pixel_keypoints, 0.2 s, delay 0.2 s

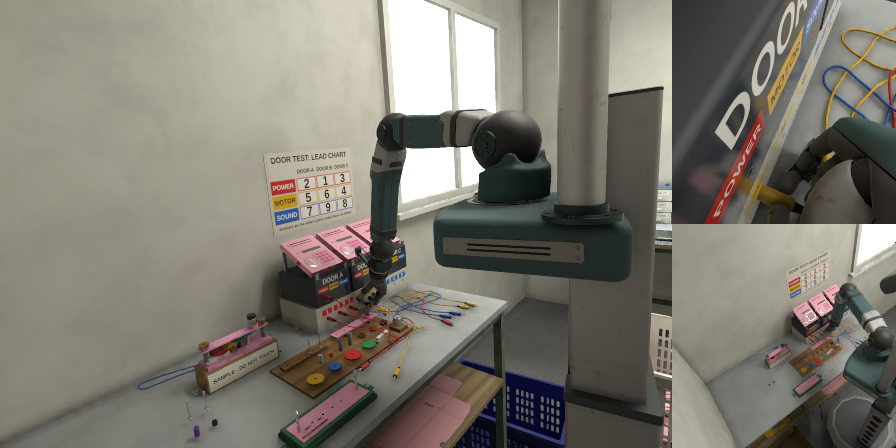R 91 278 1222, -58 80 13, 67 38 64, 5, tips 17 32 106, 19 59 108, 7 45 63. Camera 527, -10 -98 -18

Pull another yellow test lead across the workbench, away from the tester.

R548578498523617496530622501t501499500i499504500m500498511
